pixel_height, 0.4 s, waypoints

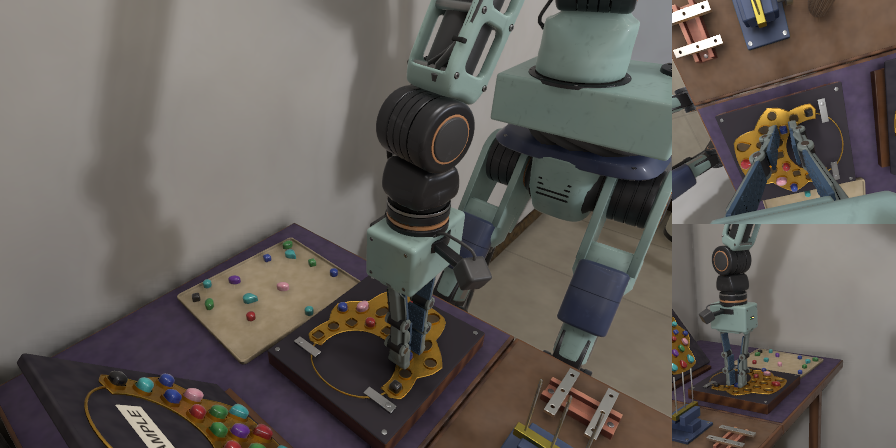R 76 438 406, 0 100 0, -69 0 -73, 19. Base. Camera 494, -2 54 84, 100 3 0

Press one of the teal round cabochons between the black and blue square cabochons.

R400332067500500500500 B500500500
